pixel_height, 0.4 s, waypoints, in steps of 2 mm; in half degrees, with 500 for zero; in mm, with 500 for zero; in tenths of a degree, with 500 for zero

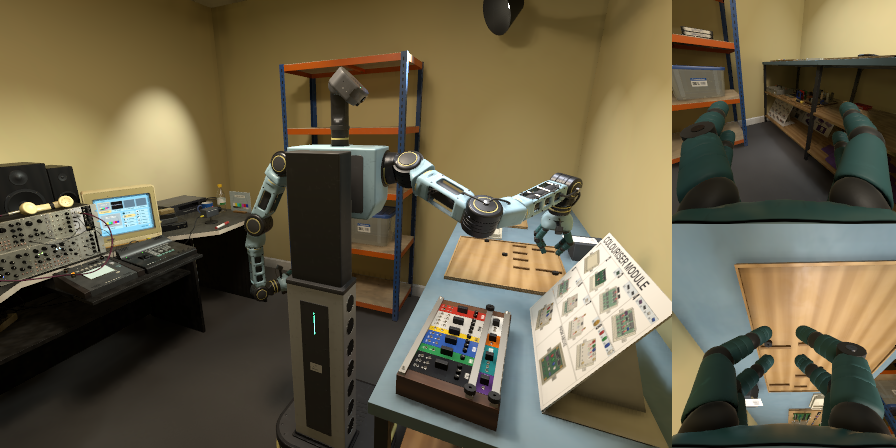R 697 403 1047, 11 97 22, -90 0 44, 24, tips 18 -20 131, 19 20 131, -19 20 131, -19 -20 131. L -154 669 1435, 85 -10 51, 51 -4 -86, 112, tips 19 66 131, 19 -66 131, -19 -66 131, -19 66 131. Base. Camera 1401, -1 28 96, 100 2 0

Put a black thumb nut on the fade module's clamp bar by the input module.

R550247499t500501500i500500500m500498499r500501499 L304274366500500500500 B593470500
